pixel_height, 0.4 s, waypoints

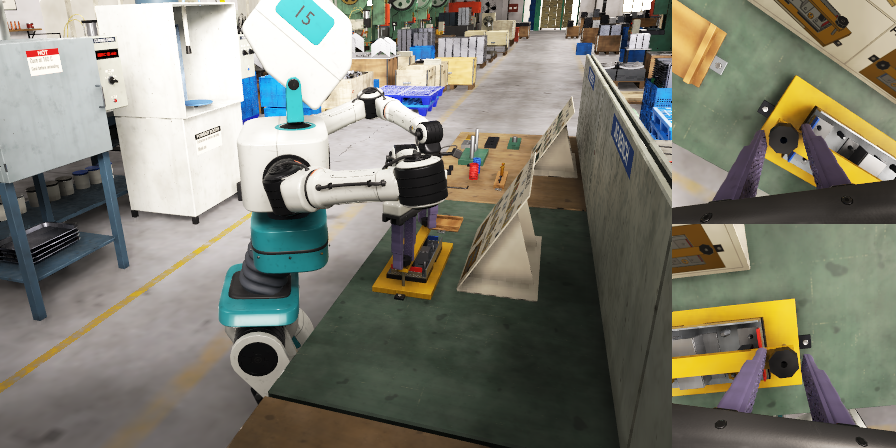R 148 580 1238, 0 100 0, -57 0 -82, 47. L 246 580 1500, 0 100 0, 35 0 -94, 47. Base. Camera 668, -1 36 93, 100 3 0

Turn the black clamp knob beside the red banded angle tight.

R402247122500500500500 L427208122500500500500 B500500500
